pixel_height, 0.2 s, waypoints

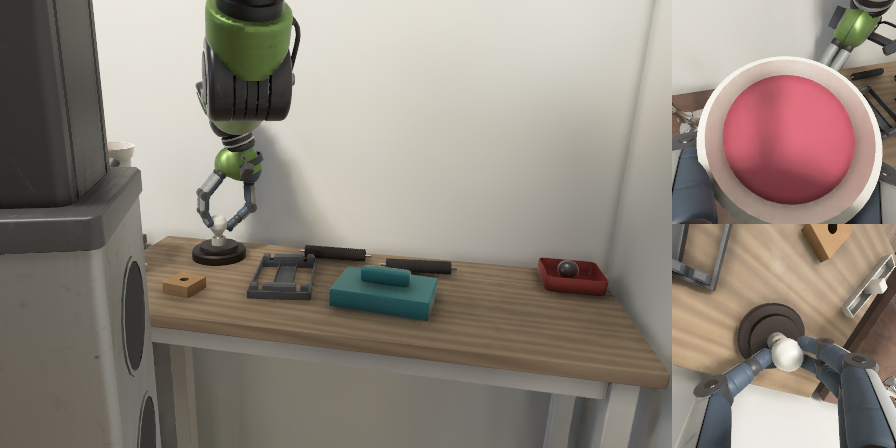R -216 297 988, -31 94 -16, -84 -35 -42, 26, tips 0 -20 145, 12 23 147, -12 23 147. L -384 195 886, 37 69 63, 87 -1 -50, 81, tips 0 50 145, 12 -46 147, -12 -50 146. Base. Camera 369, 1 29 96, 100 -2 0

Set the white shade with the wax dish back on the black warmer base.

R220221071500542500485t500513496i500488497m500488496 L105177175500500500485t500476498i500517498m500521499 B500500500
